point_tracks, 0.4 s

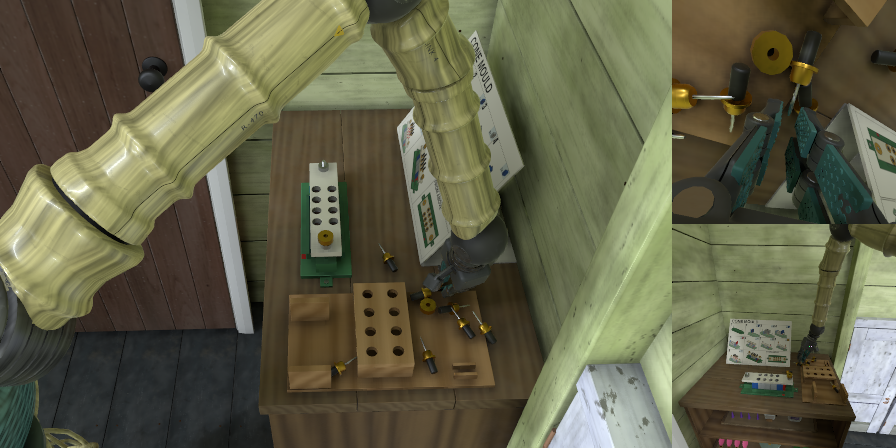R 219 108 1237, -1 38 92, -30 -88 36, 16. Base. Camera 1852, 0 -67 -74
0: (464.6, 259.5, 1.126)
1: (456.0, 289.7, 1.231)
2: (449.1, 272.2, 1.244)
base: (0.000, 0.000, 0.000)

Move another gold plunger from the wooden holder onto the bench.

0: (463.7, 260.5, 1.131)
1: (455.4, 290.3, 1.236)
2: (448.5, 272.9, 1.249)
